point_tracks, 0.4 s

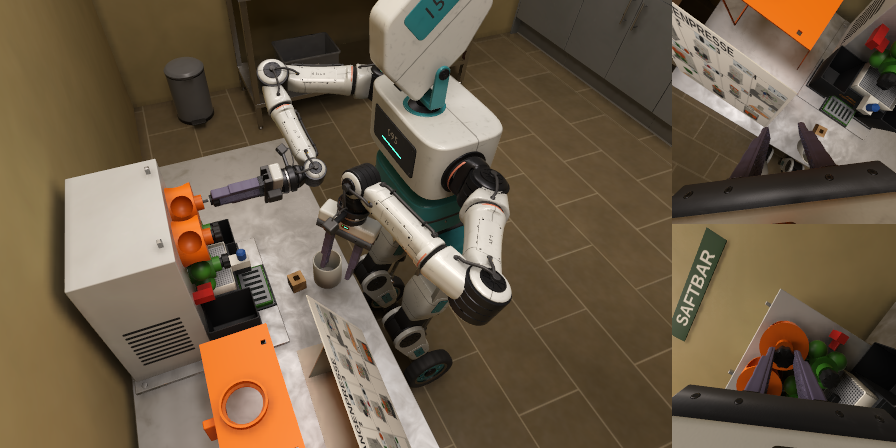R -298 -66 1159, -93 27 -24, -14 34 93, 33. L 2 100 1070, -18 71 69, -88 -43 21, 52. Base. Camera 1190, 0 -66 -75
0: (262.5, 184.8, 1.188)
1: (215.2, 192.5, 1.134)
2: (217.2, 201.0, 1.184)
10: (346.1, 230.1, 0.988)
11: (322.4, 259.2, 1.078)
12: (349.9, 273.1, 1.063)
base: (0.000, 0.000, 0.000)

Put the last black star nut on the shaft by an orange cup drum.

0: (259.0, 185.6, 1.186)
1: (211.6, 194.2, 1.137)
2: (213.4, 201.1, 1.177)
10: (346.1, 230.1, 0.988)
11: (322.5, 259.2, 1.078)
12: (349.9, 273.1, 1.063)
